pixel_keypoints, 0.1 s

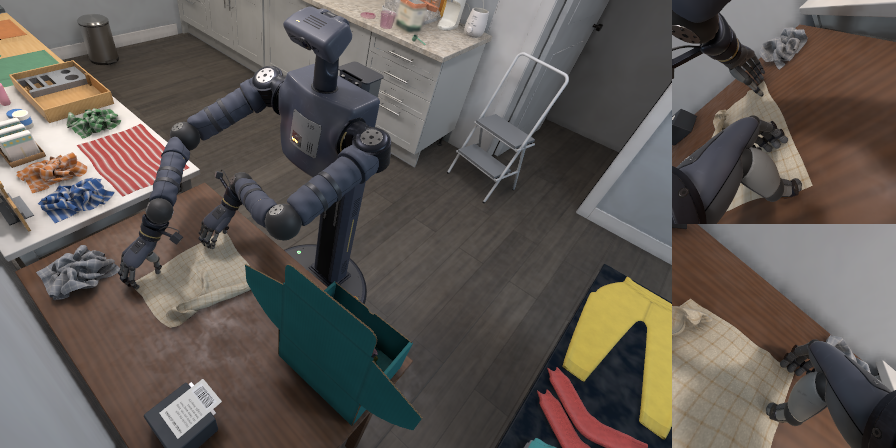R -576 162 1216, -7 72 69, -64 49 -59, 58, tips 15 10 125, 21 83 125, 4 83 125, -12 83 122, -28 86 109. L -411 40 1363, -15 66 74, 70 -46 55, 58, tips 15 -10 125, 21 -83 126, 4 -83 125, -13 -84 121, -28 -85 109. Base. Camera 1057, 11 -70 -71

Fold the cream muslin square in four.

R300539501324567503298591499t500500500i500501500m500500500r499500501l500500500 L377481503388510500372524505t500500500i500500500r500500501l500500500
